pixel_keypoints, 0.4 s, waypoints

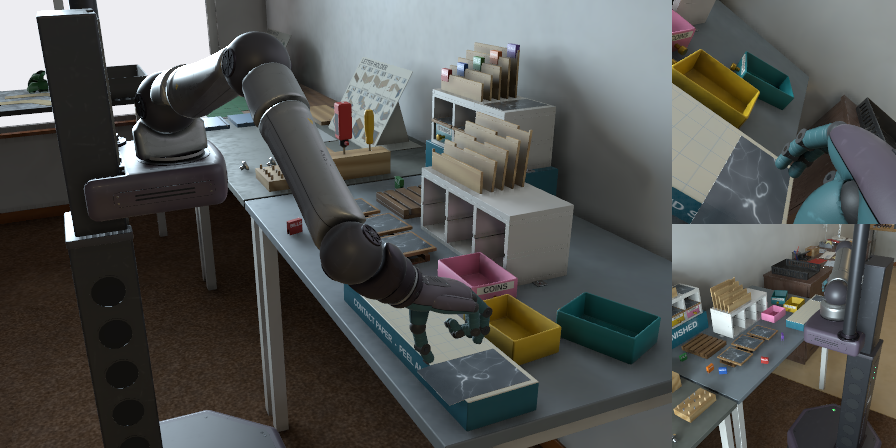R 162 168 973, 23 87 44, 89 -37 26, 60, tips 15 9 125, 24 84 125, 6 85 125, -10 41 66, -22 39 60. Base. Camera 630, -3 -93 -36

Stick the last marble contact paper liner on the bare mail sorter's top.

R597625524586744522636708523t500500500i500500500m500499500r500500500l500500500 B500500500
